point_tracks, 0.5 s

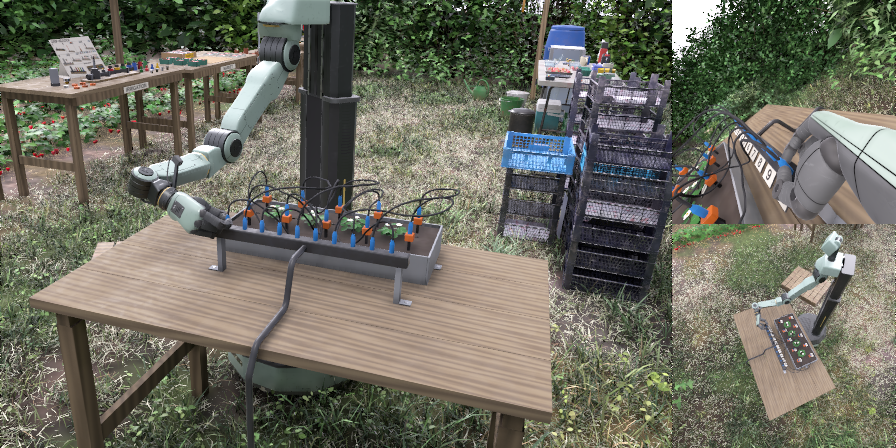R -282 -2 1574, 84 31 46, 30 44 -85, 0, tips 22 43 128, 25 66 131, 8 54 76, -14 51 68. Base. Camera 1507, 3 -93 -38
0: (187.4, 207.8, 1.519)
1: (229.4, 220.5, 1.582)
2: (230.5, 223.7, 1.566)
3: (0.022, 0.043, 0.128)
4: (0.025, 0.066, 0.131)
5: (0.008, 0.054, 0.076)
6: (-0.014, 0.051, 0.068)
base: (0.000, 0.000, 0.000)

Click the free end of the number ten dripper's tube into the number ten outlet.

0: (187.5, 211.4, 1.522)
1: (229.3, 224.0, 1.585)
2: (230.4, 227.3, 1.568)
3: (0.026, 0.066, 0.114)
4: (0.030, 0.043, 0.114)
5: (0.009, 0.054, 0.076)
6: (-0.014, 0.051, 0.067)
